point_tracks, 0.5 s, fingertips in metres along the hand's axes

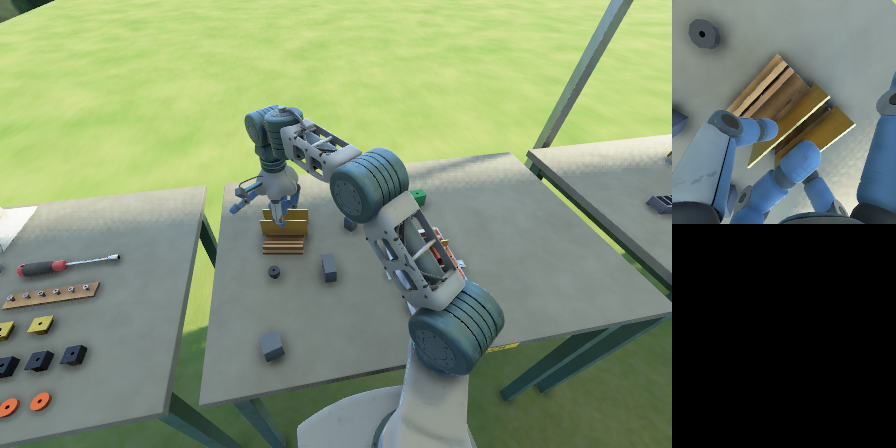R -145 -24 818, 0 70 72, 0 -72 70, 25, tips 0 -22 157, 129 0 133, 0 22 157, 24 0 115. Base. Camera 654, 0 -70 -71
0: (275.5, 178.6, 0.732)
1: (280.6, 220.0, 0.802)
2: (282.7, 208.5, 0.834)
3 thumb: (0.000, -0.022, 0.157)
4 index: (0.129, 0.000, 0.133)
5 middle: (0.000, 0.022, 0.157)
6 ring: (0.024, 0.000, 0.115)
base: (0.000, 0.000, 0.000)

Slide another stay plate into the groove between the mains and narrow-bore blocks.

0: (276.7, 184.3, 0.745)
1: (281.6, 224.5, 0.816)
2: (283.6, 213.0, 0.847)
4 index: (0.128, 0.000, 0.133)
6 ring: (0.024, 0.000, 0.106)
